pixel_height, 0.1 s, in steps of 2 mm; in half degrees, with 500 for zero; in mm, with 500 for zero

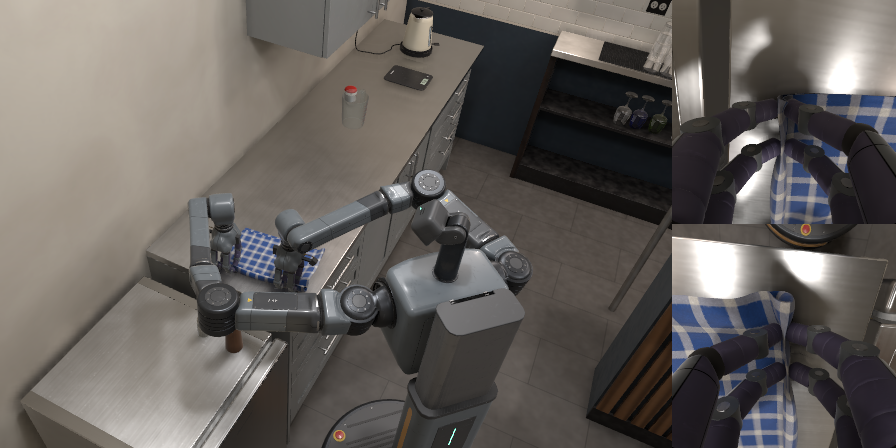R -55 1509 1290, 0 100 0, -32 -1 -95, 0, tips 22 -9 177, 22 10 177, -22 13 177, -22 -7 177. L -268 1511 1362, 0 100 0, 32 0 95, 1, tips 22 7 176, 22 -13 176, -22 -10 177, -22 9 177. Camera 2449, 5 69 72, 100 -7 0

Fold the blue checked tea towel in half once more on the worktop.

R288282470t500516490i500473484m500472485r500526484 L227263469500500500499t500484490i500525487m500526484r500475484
